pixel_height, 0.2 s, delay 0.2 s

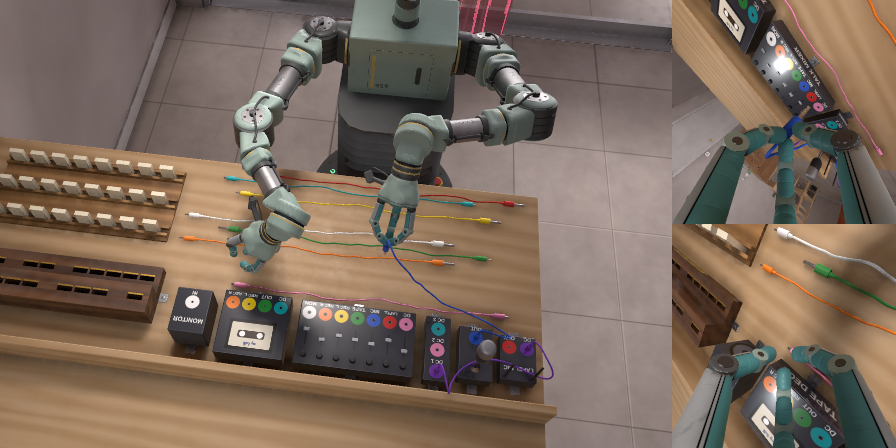R -207 1396 707, -52 85 6, 85 52 -10, 21, tips 0 -19 147, 16 10 146, -16 9 147. L 130 1250 674, -20 76 -62, 22 65 73, 7, tips 0 20 147, 7 -2 143, -8 -2 143. Base. Camera 1511, 1 87 50, 100 -1 0

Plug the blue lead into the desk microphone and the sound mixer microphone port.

R244254118500500501501t500500500i500500501m500500500 L390239261500500501493t500500500i492501496m509501495 B501490499
